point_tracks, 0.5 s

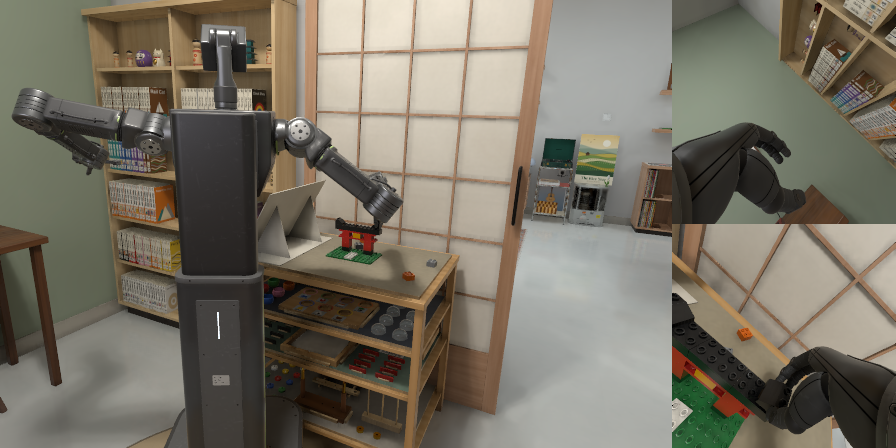R 164 -2 1699, -3 96 26, 44 -22 87, 26, tips 12 20 104, 20 59 105, 5 59 105, -9 36 47, -18 35 43. L -935 -214 1624, -50 54 68, 46 83 -32, 41, tips 13 -12 104, 20 -66 105, 5 -66 105, -8 -33 55, -18 -33 50. Base. Camera 578, 3 -97 -25
0: (378.7, 192.3, 1.668)
1: (374.9, 223.8, 1.679)
2: (379.1, 221.1, 1.719)
3: (0.012, 0.020, 0.104)
4: (0.020, 0.059, 0.105)
5: (0.005, 0.059, 0.105)
6: (-0.009, 0.036, 0.047)
7: (-0.018, 0.035, 0.043)
10: (88.8, 144.7, 1.543)
11: (87.3, 172.4, 1.615)
12: (82.8, 159.5, 1.634)
13: (0.013, -0.012, 0.104)
14: (0.020, -0.066, 0.105)
15: (0.005, -0.066, 0.105)
16: (-0.008, -0.033, 0.055)
17: (-0.018, -0.033, 0.050)
base: (0.000, 0.000, 0.000)

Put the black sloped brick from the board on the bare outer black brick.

0: (379.4, 194.0, 1.669)
1: (376.3, 225.0, 1.687)
2: (379.1, 223.2, 1.714)
3: (0.014, 0.042, 0.097)
4: (0.019, 0.048, 0.102)
5: (0.004, 0.047, 0.101)
10: (88.7, 144.7, 1.543)
11: (87.3, 172.4, 1.614)
12: (82.7, 159.5, 1.634)
17: (-0.017, -0.032, 0.050)
